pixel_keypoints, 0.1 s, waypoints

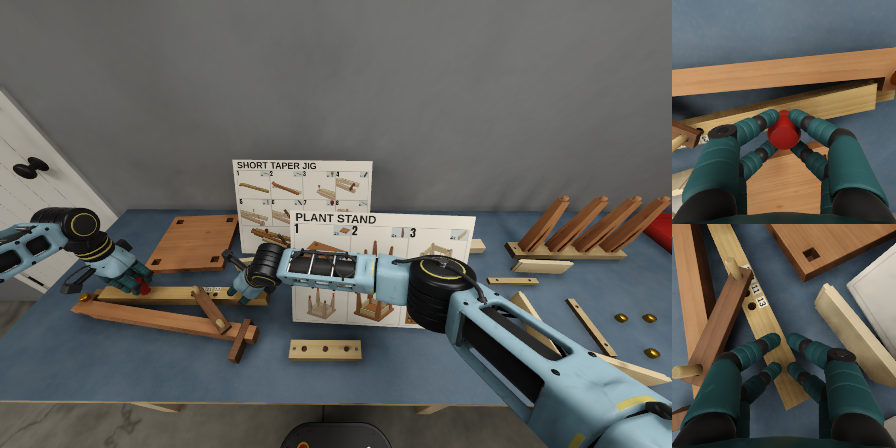R -245 168 616, -52 40 75, 43 -64 64, 5, tips 19 -11 131, 19 10 131, -19 11 131, -19 -11 131. L -519 157 599, 0 71 71, -97 -17 17, 8, tips 19 12 131, 19 -13 130, -19 -13 130, -19 14 130. Base. Head 0 45. Camera 617, 0 -71 -71

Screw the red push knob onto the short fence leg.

R421579508406600506413588506t500500500i500500500m500499500r500497502 L270547505303584511302594497t499492497i503511495m504513494r504487495 B500500500 E499500
